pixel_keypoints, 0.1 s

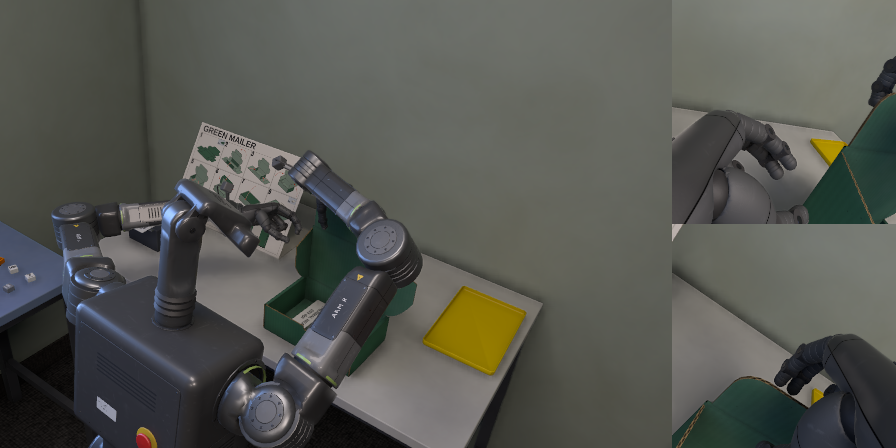R -7 -17 1443, -1 77 64, 58 -51 63, 50, tips 15 14 124, 23 79 125, 6 79 126, -10 40 66, -22 40 59. L -115 24 1529, 74 65 -14, -58 52 -63, 31, tips 15 -24 124, 23 -70 125, 6 -70 125, -10 -40 66, -21 -39 59. Base. Camera 1016, 10 -85 -52

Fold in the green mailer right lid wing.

R496423496488494498503474495t500500500i500500500m500500500r500500500l501500501 L421467500t500500500i500500500m500499500r500500500l500500500 B500500500
